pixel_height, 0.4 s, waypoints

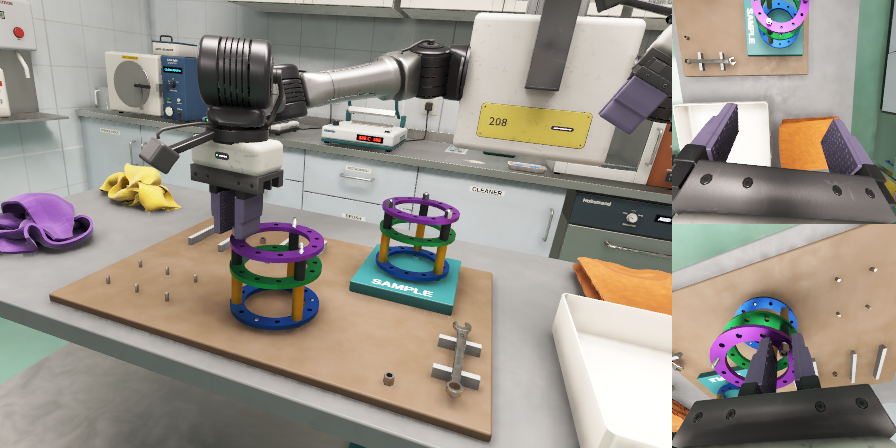R -106 184 483, 0 100 0, -91 0 42, 20. L 353 22 532, -39 89 22, 51 1 86, 94. Camera 317, 3 34 94, 100 -8 0

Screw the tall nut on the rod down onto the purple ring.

R236222133500500500496
